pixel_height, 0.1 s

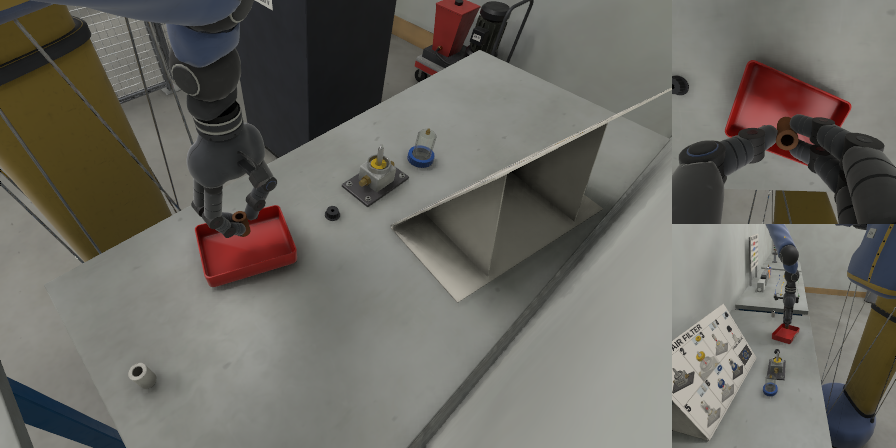R -139 494 407, 0 100 0, -75 0 -66, 12, tips 0 -18 176, 15 16 178, -15 17 178. Camera 590, 3 78 62, 100 -4 0

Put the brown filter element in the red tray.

R243225067500500500488t500507497i500493497m500493498
